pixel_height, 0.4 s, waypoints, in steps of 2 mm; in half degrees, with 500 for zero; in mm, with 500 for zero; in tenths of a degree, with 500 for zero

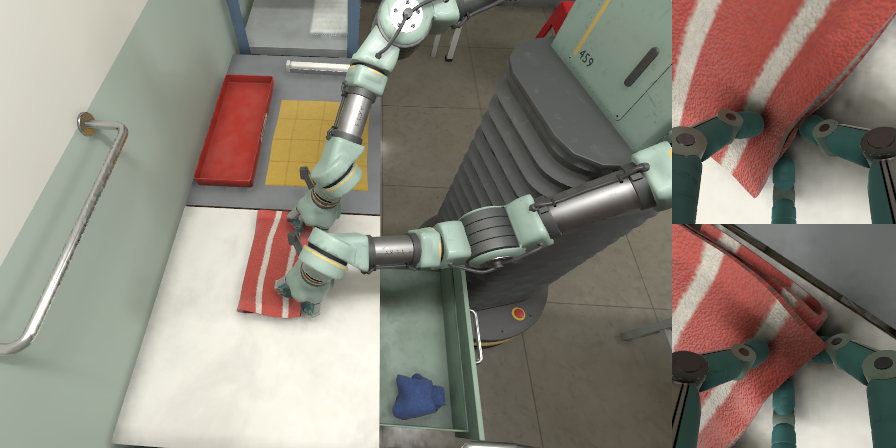R -70 759 404, -28 96 2, 96 28 -6, 31, tips 0 -21 146, 22 12 146, -21 12 146. L -84 758 243, -28 96 2, 53 14 84, 32, tips 0 22 146, 22 -13 147, -21 -12 146. Base. Camera 1556, -1 88 48, 100 1 0

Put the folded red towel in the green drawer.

R306229398501500512489t500507500i495497501m505497501 L298294397501500512487t500493501i493504500m504503501 B500500500
